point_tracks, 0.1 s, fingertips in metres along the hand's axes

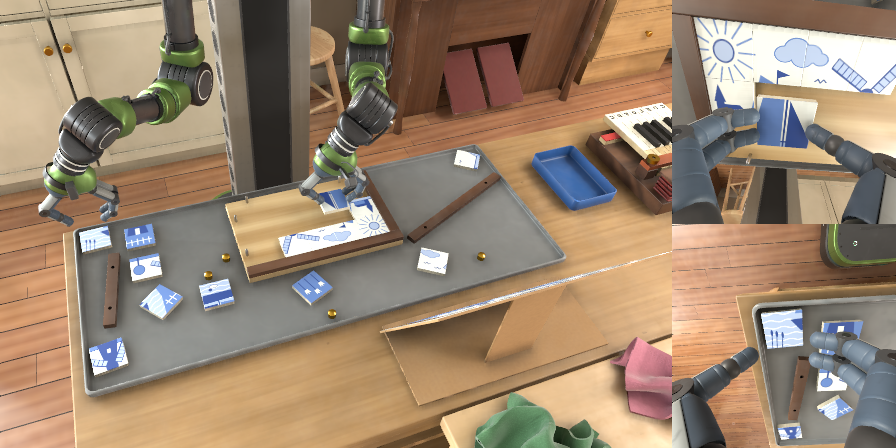R -504 -8 1170, -3 68 74, 93 -26 27, 50, tips 0 -34 131, 12 33 132, -12 33 132. L -6 -51 1237, -4 68 73, -94 23 -26, 45, tips 0 30 129, 12 -32 131, -12 -32 131. Base. Camera 1704, 4 -68 -73
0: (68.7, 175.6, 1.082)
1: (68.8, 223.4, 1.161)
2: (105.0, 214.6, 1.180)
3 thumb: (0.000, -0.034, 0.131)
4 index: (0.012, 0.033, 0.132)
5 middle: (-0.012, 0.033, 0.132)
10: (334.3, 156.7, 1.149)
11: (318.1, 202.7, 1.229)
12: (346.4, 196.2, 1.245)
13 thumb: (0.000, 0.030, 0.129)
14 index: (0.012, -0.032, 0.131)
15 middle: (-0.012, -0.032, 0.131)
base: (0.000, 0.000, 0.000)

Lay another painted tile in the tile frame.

0: (69.2, 175.7, 1.082)
1: (69.3, 223.6, 1.160)
2: (105.3, 214.8, 1.180)
4 index: (0.012, 0.034, 0.133)
10: (335.1, 157.0, 1.150)
11: (322.1, 202.2, 1.231)
12: (343.9, 197.2, 1.244)
13 thumb: (0.000, 0.019, 0.124)
14 index: (0.012, -0.024, 0.128)
15 middle: (-0.012, -0.024, 0.129)
